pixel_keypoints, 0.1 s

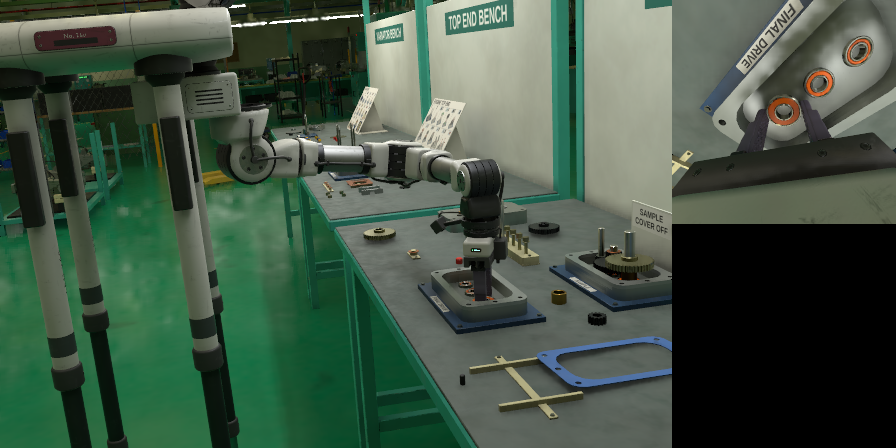R 275 135 1304, 8 97 23, 36 -25 90, 46. Base. Camera 1309, -9 -97 -23

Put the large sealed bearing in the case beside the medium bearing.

R643516500641620495649598505 B500500500
